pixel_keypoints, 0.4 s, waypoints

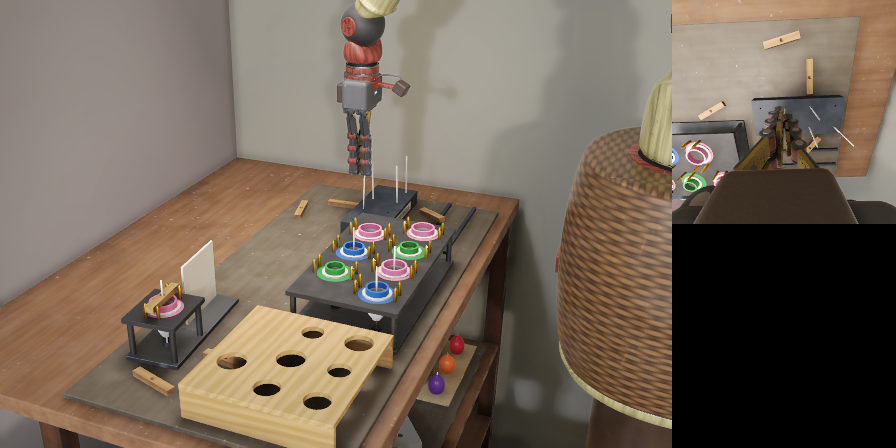R 51 -117 1598, 0 91 41, 39 -38 84, 1. Base. Camera 687, 0 -91 -41

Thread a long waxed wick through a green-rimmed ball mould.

R535291455532386457535382454 B500500500
